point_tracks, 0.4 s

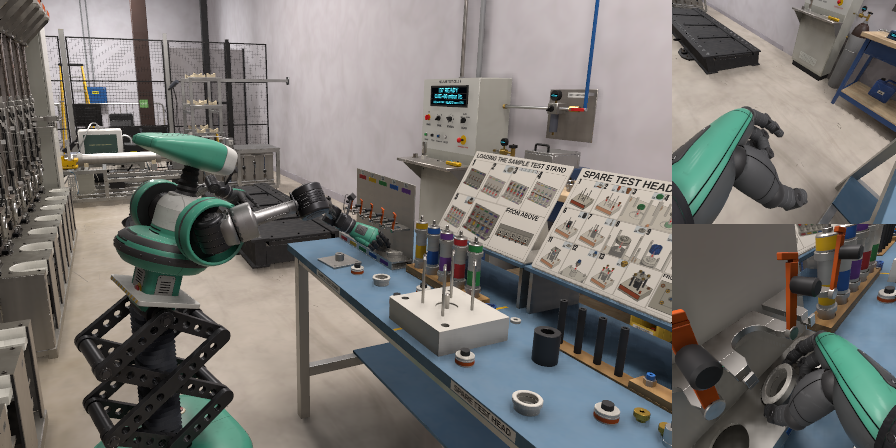R 167 75 1928, 52 53 68, 72 15 -67, 34, tips 15 12 124, 15 79 125, 6 44 64, -10 41 57, -21 41 52. L -345 -68 2224, 73 66 15, -2 24 -97, 52, tips 15 -1 124, 15 -92 125, 6 -44 74, -10 -40 66, -21 -39 60. Base. Camera 1407, 0 -97 -25
0: (364.6, 226.3, 1.847)
1: (374.4, 241.8, 1.947)
2: (385.9, 244.4, 1.910)
3: (0.015, 0.012, 0.124)
4: (0.015, 0.079, 0.125)
5: (0.006, 0.044, 0.064)
6: (-0.010, 0.041, 0.057)
7: (-0.021, 0.041, 0.052)
10: (233.1, 188.2, 2.206)
11: (253.0, 208.9, 2.190)
12: (255.9, 205.4, 2.259)
13: (0.015, -0.001, 0.124)
14: (0.015, -0.092, 0.125)
15: (0.006, -0.044, 0.074)
16: (-0.010, -0.040, 0.066)
17: (-0.021, -0.039, 0.060)
base: (0.000, 0.000, 0.000)

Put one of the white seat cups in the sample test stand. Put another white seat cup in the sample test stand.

0: (361.0, 226.9, 1.848)
1: (374.5, 243.0, 1.938)
2: (382.0, 245.4, 1.909)
3: (0.016, 0.030, 0.122)
4: (0.016, 0.062, 0.123)
5: (0.006, 0.045, 0.063)
6: (-0.011, 0.042, 0.056)
10: (233.1, 188.3, 2.206)
11: (253.0, 208.9, 2.190)
12: (255.8, 205.4, 2.259)
